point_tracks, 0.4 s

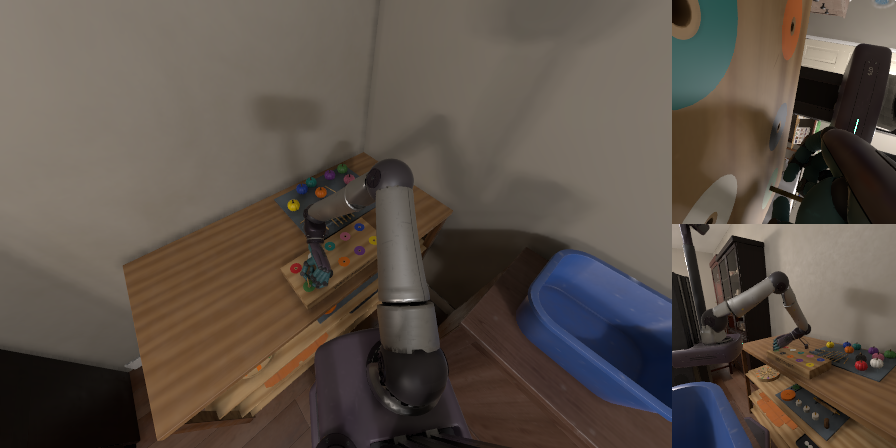R -91 201 744, -54 84 0, 78 50 -37, 7, tips 18 31 106, 18 63 107, 7 43 74, -10 40 66, -21 40 59. Base. Head -8 50. Camera 759, 0 -64 -77
0: (327.1, 253.2, 0.745)
1: (304.5, 281.1, 0.749)
2: (310.5, 286.0, 0.739)
3: (0.018, 0.031, 0.106)
4: (0.018, 0.063, 0.107)
5: (0.007, 0.043, 0.074)
6: (-0.010, 0.040, 0.066)
7: (-0.021, 0.040, 0.059)
base: (0.000, 0.000, 0.000)
head: (-0.142, 0.876)

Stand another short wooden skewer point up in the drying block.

0: (327.8, 240.3, 0.773)
1: (303.0, 266.2, 0.750)
2: (308.2, 270.4, 0.749)
3: (0.018, 0.035, 0.106)
4: (0.018, 0.059, 0.108)
5: (0.006, 0.043, 0.074)
7: (-0.021, 0.039, 0.059)
